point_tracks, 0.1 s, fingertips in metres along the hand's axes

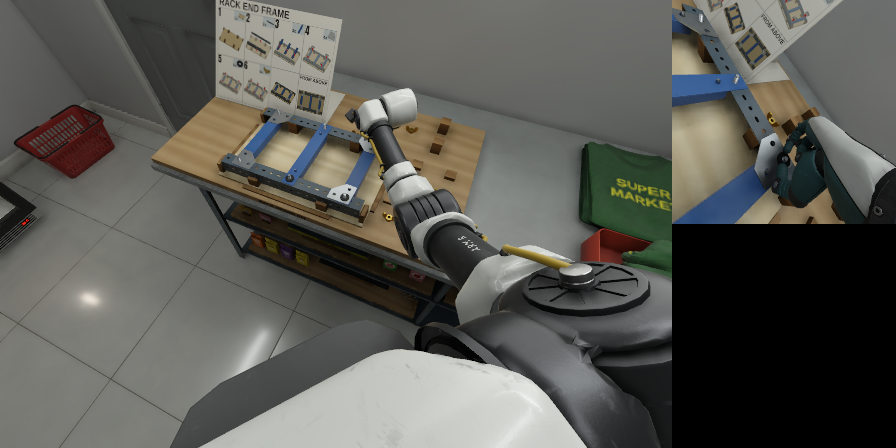R 114 -238 899, 0 53 84, -10 -84 53, 9, tips 17 30 106, 18 62 108, 6 45 64, -10 42 57, -22 42 52. Base. Head -26 57. Camera 709, 0 -54 -84
0: (378.7, 106.6, 0.798)
1: (374.7, 145.1, 0.892)
2: (373.0, 138.3, 0.907)
3 thumb: (0.017, 0.030, 0.106)
4 index: (0.018, 0.062, 0.108)
5 middle: (0.006, 0.045, 0.064)
6 ring: (-0.010, 0.042, 0.057)
7 little: (-0.022, 0.042, 0.052)
base: (0.000, 0.000, 0.000)
head: (-0.451, 1.001)

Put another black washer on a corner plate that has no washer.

0: (378.8, 106.6, 0.798)
1: (374.7, 145.2, 0.891)
2: (373.1, 138.2, 0.907)
3 thumb: (0.017, 0.029, 0.106)
4 index: (0.018, 0.063, 0.108)
6 ring: (-0.011, 0.043, 0.057)
7 little: (-0.021, 0.042, 0.052)
